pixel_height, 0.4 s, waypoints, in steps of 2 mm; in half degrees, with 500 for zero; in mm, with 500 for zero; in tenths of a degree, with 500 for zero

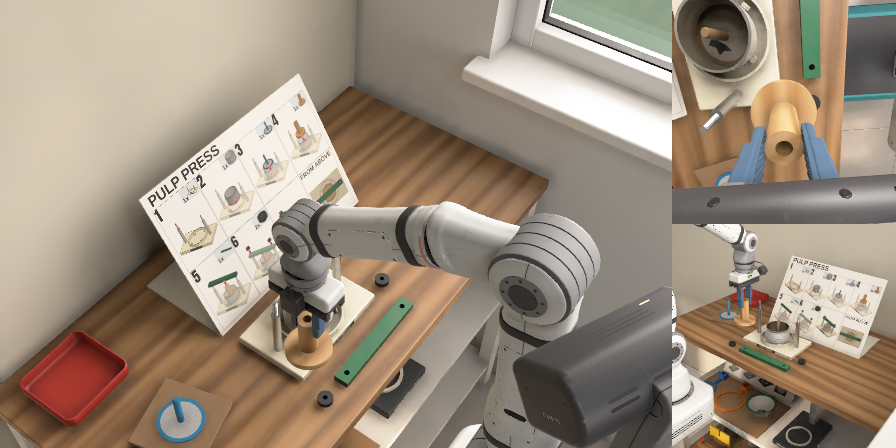R -37 1094 773, 1 100 0, 81 -1 -58, 31. Base. Camera 2061, 1 74 67, 100 -1 0

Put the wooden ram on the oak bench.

R278372459499500500491 B500500500
